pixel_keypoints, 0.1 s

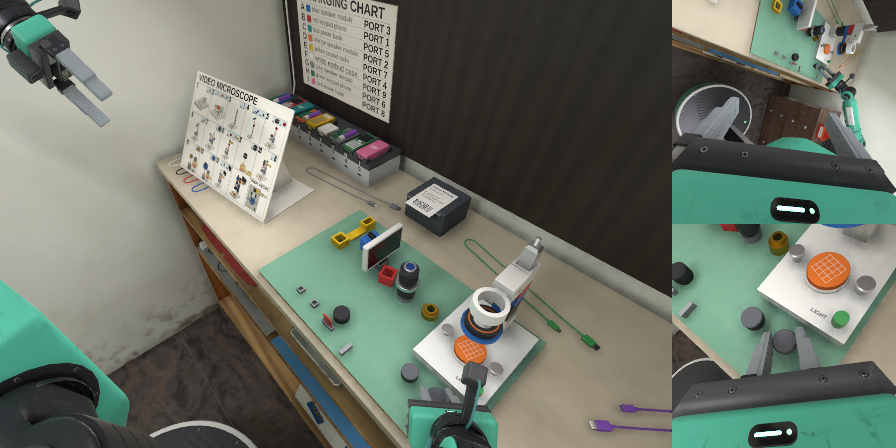R 163 280 589, 8 4 100, 100 5 -8, 28. L -377 -189 577, 64 69 34, 55 -9 -83, 110. Camera 651, -3 -73 -68

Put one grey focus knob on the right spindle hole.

R619809474594748478607749482 L196226500
